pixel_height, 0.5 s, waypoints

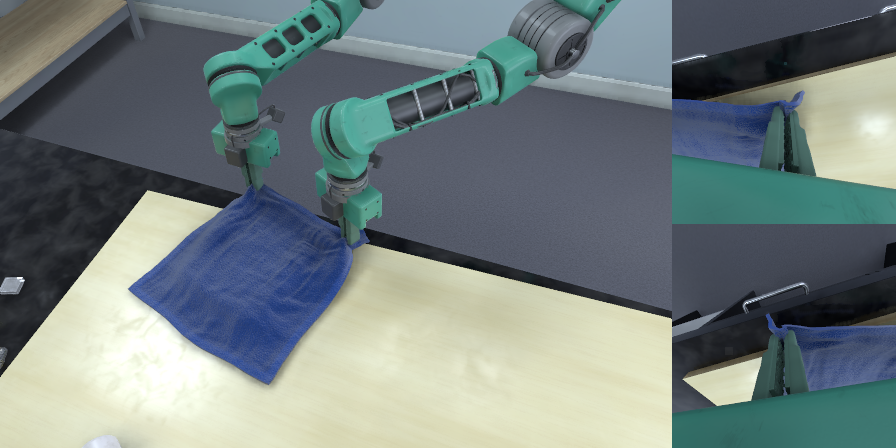R -208 769 791, -2 100 -2, 90 1 -43, 5. L -27 769 648, -2 100 -2, 65 0 -76, 4. Base. Camera 993, -5 74 67, 100 7 0

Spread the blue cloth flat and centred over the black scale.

R265196182503500498502 L358242196503500498496 B500500500
